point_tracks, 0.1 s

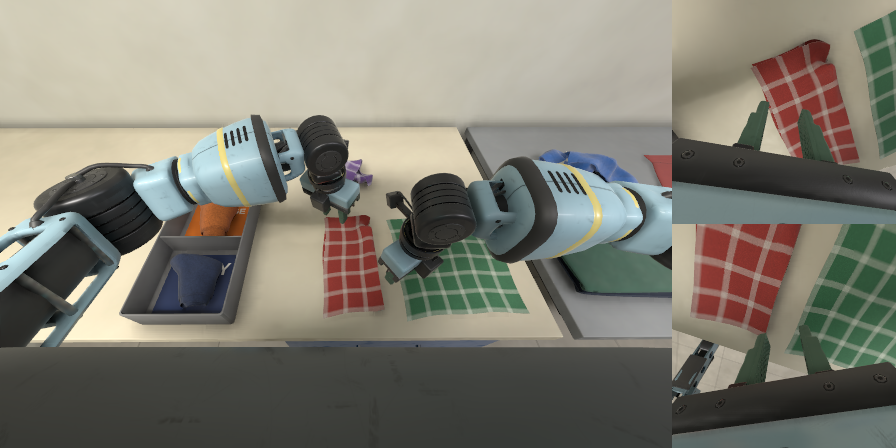R 126 95 490, -4 54 84, 82 -47 34, 36. L -3 -24 572, 9 48 87, 84 44 -33, 36. Base. Head 0 54. Camera 1350, 0 -59 -81
0: (417.7, 241.6, 0.390)
1: (387.9, 278.1, 0.481)
2: (408.3, 263.2, 0.500)
10: (327.6, 180.2, 0.467)
11: (344.1, 217.7, 0.563)
12: (324.0, 207.5, 0.581)
base: (0.000, 0.000, 0.000)
head: (0.000, 0.940)

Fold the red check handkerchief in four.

0: (419.9, 234.8, 0.395)
1: (390.0, 273.2, 0.485)
2: (406.9, 255.7, 0.508)
10: (316.2, 183.0, 0.461)
11: (334.1, 222.8, 0.553)
12: (316.5, 209.9, 0.575)
base: (0.000, 0.000, 0.001)
